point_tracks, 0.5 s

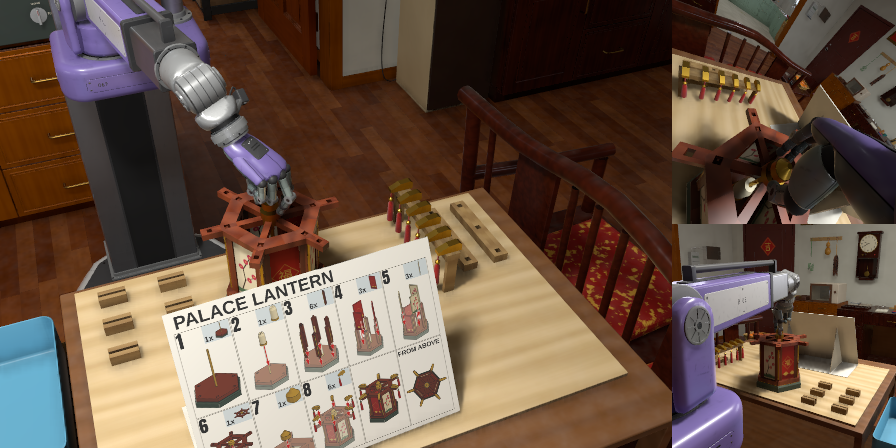R -115 -40 1257, -1 77 64, 89 30 -36, 34, tips 15 23 122, 24 72 123, 6 72 123, -9 31 78, -18 32 69. Base. Camera 1803, -1 -77 -64
0: (265.9, 143.1, 1.181)
1: (256.8, 196.1, 1.267)
2: (282.8, 204.9, 1.248)
3: (0.015, 0.023, 0.122)
4: (0.024, 0.072, 0.123)
5: (0.006, 0.072, 0.123)
6: (-0.009, 0.031, 0.078)
7: (-0.018, 0.032, 0.069)
base: (0.000, 0.000, 0.000)

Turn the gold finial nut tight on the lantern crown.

0: (263.9, 143.3, 1.179)
1: (253.9, 203.0, 1.251)
2: (284.1, 198.2, 1.261)
7: (-0.018, 0.032, 0.070)
